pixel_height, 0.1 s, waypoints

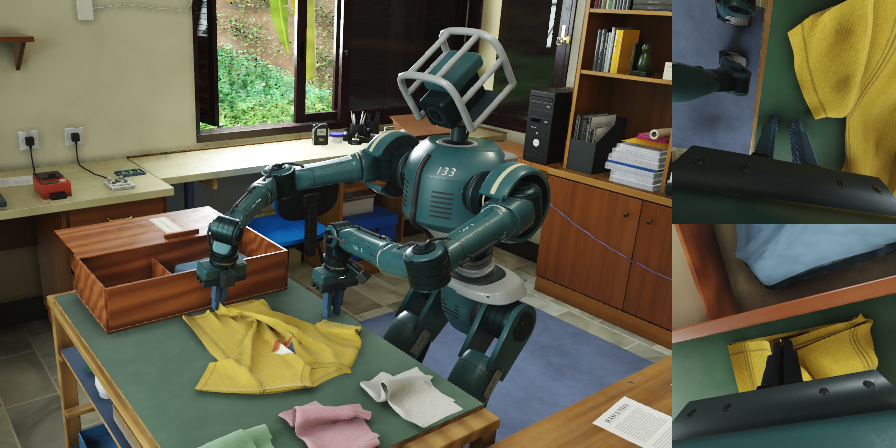R -265 721 1488, -15 98 16, 82 3 58, 3. L 13 739 1503, -7 99 7, -82 -2 -58, 19. Base. Camera 764, 1 32 95, 100 -3 0

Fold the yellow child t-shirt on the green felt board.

R223301048490499499497 L333314013501499499501 B500500500
